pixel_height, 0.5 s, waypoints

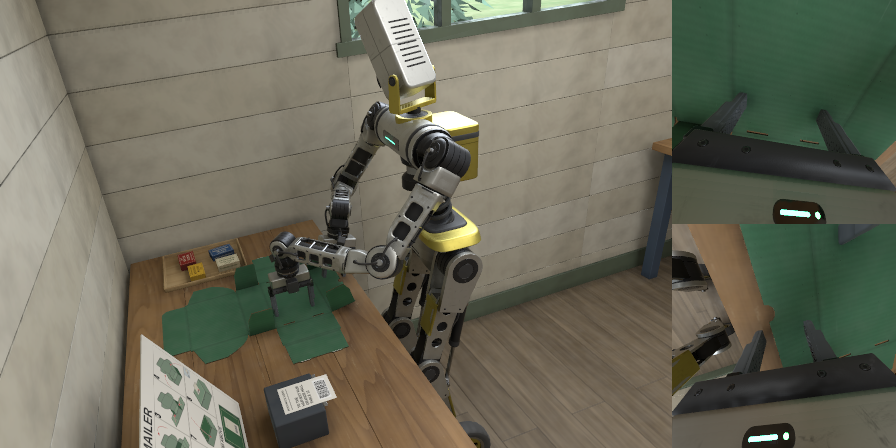R -97 863 1361, -19 96 -19, -92 -25 -31, 54. L -216 877 1218, 0 100 0, 94 0 33, 98. Base. Camera 892, -5 45 89, 99 10 0

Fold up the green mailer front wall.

R323267056499500504501 L295310000500500500501 B500500500
